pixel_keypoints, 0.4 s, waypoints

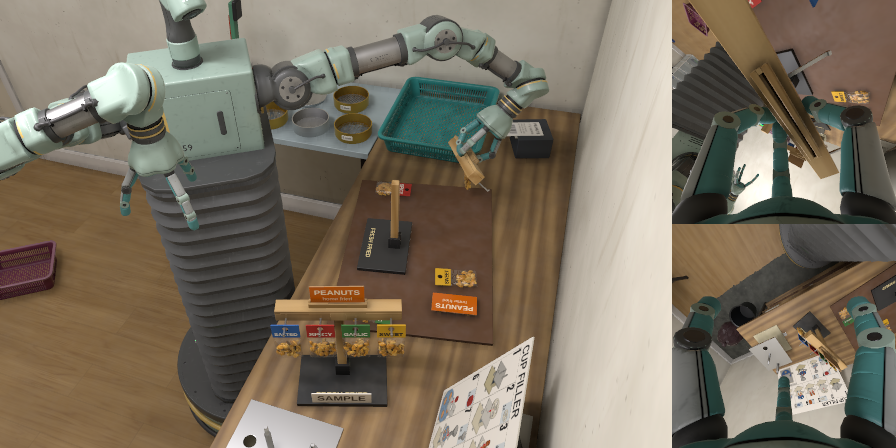R -309 -42 1118, 5 73 68, 98 -17 11, 142, tips 0 -82 147, 71 41 147, -71 41 147. L 341 -185 1589, -62 69 38, 79 54 30, 24, tips 0 31 147, 10 -11 142, -9 -11 142. Base. Camera 1950, -5 -74 -68

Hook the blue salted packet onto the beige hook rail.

R318387500 L657351511628404512621393515t500482493i497510497m503512495 B500500500
